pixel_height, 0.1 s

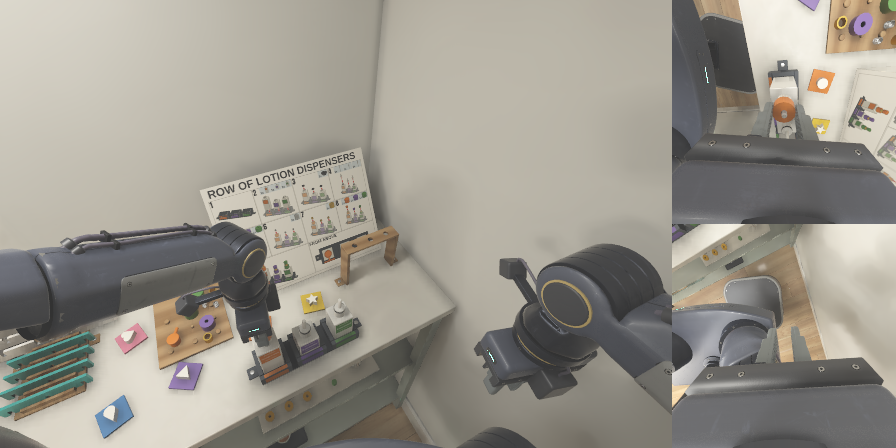R 231 457 160, 0 100 0, 99 0 17, 20. L -140 545 281, 0 100 0, -31 0 95, 31. Base. Camera 697, 0 69 72, 100 0 0

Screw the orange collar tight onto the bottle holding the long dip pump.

R501381240 L260331148500500500490 B500500500
